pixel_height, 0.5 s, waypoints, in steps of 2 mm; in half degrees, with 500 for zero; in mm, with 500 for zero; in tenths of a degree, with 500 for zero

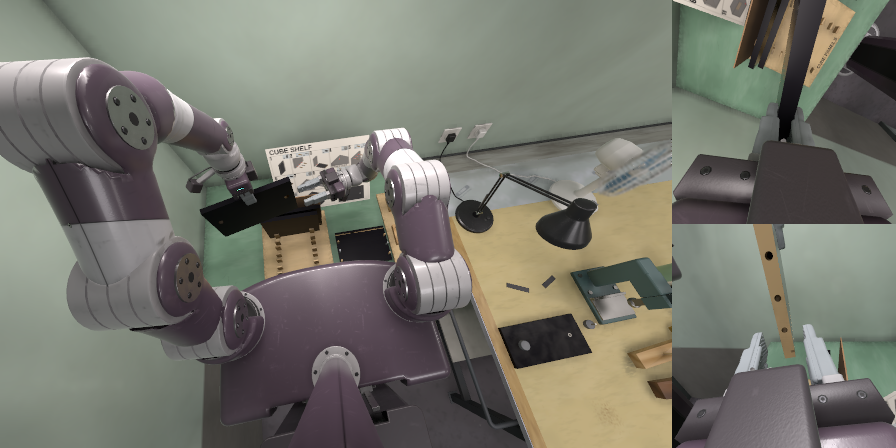R -100 686 414, -91 0 -42, -42 0 91, 44. L -238 587 349, 0 100 0, 42 1 -91, 16. Base. Camera 1829, 0 91 41, 100 0 0

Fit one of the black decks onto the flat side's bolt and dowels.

R274206572 L248196622500500500484 B500500500
